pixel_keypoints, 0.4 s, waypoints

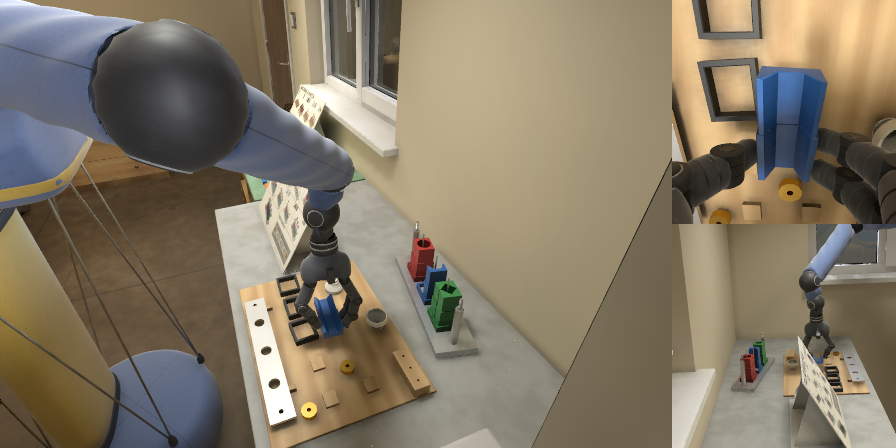R -15 220 865, 6 92 38, 96 -15 23, 43, tips 0 -32 176, 15 33 178, -15 34 178. Base. Camera 1471, -4 -84 -54

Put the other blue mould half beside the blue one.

R501609422487642495508644480t500515495i500487497m500488497 B500500501
